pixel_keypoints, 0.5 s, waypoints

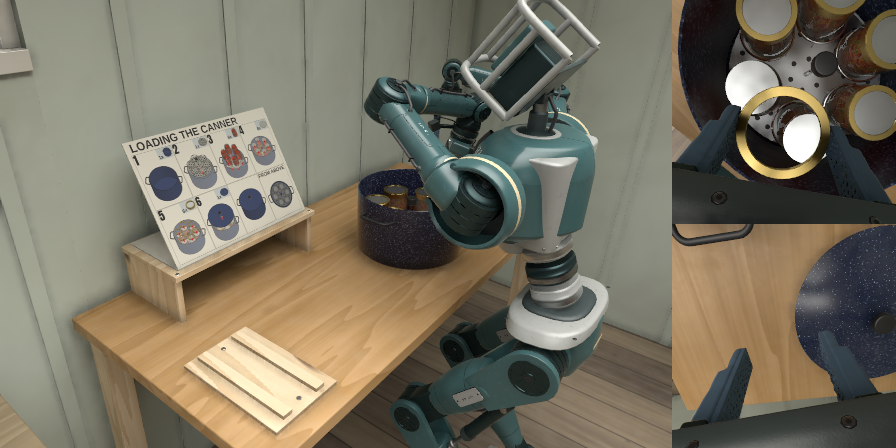R 354 -281 1708, 0 89 45, -83 -25 50, 58. L 285 -121 1435, -33 82 46, 17 -43 89, 72. Base. Camera 765, 1 -89 -45

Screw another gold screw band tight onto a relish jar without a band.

R612313500 L623372500604424497604440503 B500455500
